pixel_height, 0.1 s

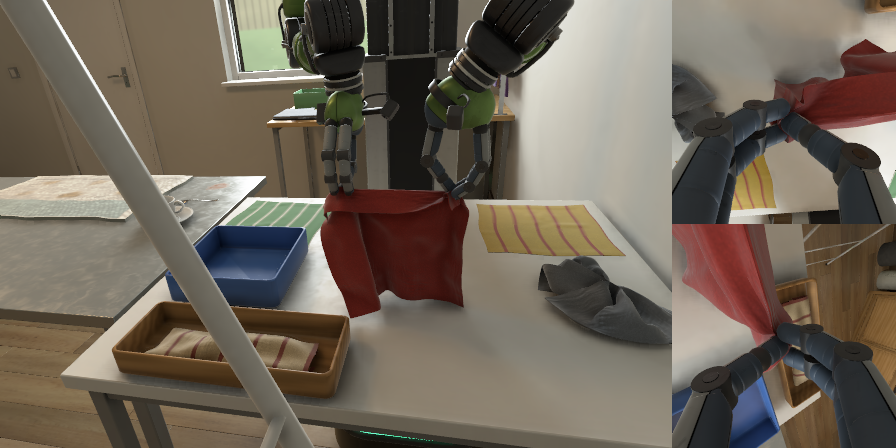R -6 220 614, -10 85 -51, -27 -52 -81, 0, tips 0 -5 145, 12 3 146, -12 5 146. L 158 220 579, 0 100 0, -91 0 41, 0, tips 0 6 144, 12 -4 146, -12 -4 146. Base. Camera 451, -3 42 91, 100 7 0

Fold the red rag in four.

R345188216503497501501t500525485i500480490m500482491 L454188216500499500500t500477486i500518490m500517490 B500500500
